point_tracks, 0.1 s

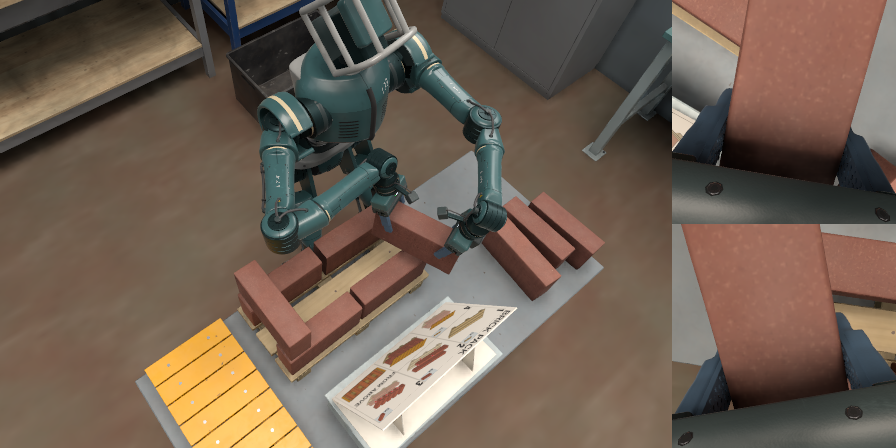R 161 -17 1442, 24 63 74, -51 73 -46, 67. L 292 52 1407, -32 34 89, 51 -73 46, 67. Base. Camera 1536, 4 -50 -86
0: (386.6, 186.9, 1.354)
1: (401.0, 205.4, 1.462)
2: (386.4, 228.4, 1.422)
10: (468.4, 227.7, 1.301)
11: (450.8, 230.6, 1.427)
12: (437.3, 254.9, 1.387)
base: (0.000, 0.000, 0.000)

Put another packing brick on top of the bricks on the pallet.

0: (385.9, 185.4, 1.349)
1: (399.3, 205.6, 1.456)
2: (386.2, 225.8, 1.420)
10: (468.8, 226.0, 1.294)
11: (450.4, 230.2, 1.418)
12: (438.2, 251.8, 1.383)
base: (0.000, -0.013, -0.028)
